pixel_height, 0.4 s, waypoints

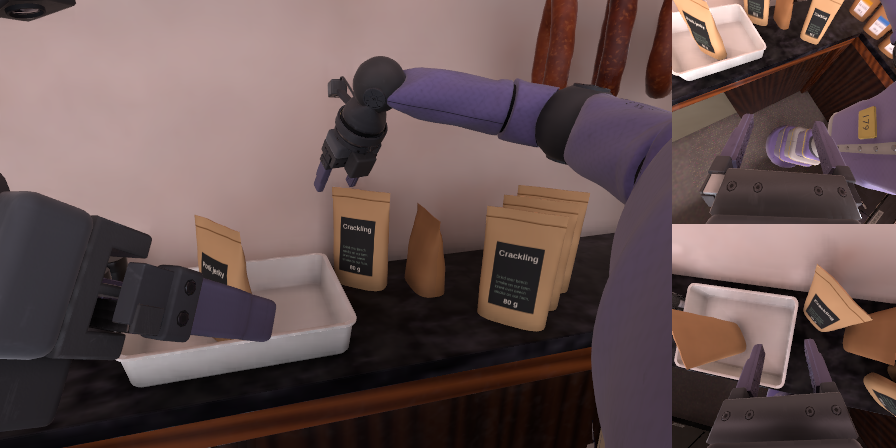R -3 167 619, -30 80 52, 87 2 49, 46. L -74 101 161, 37 61 70, 92 -11 -39, 68. Camera 406, -1 36 93, 100 2 0

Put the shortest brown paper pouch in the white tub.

R421183213504535499500 L177307304500500500500
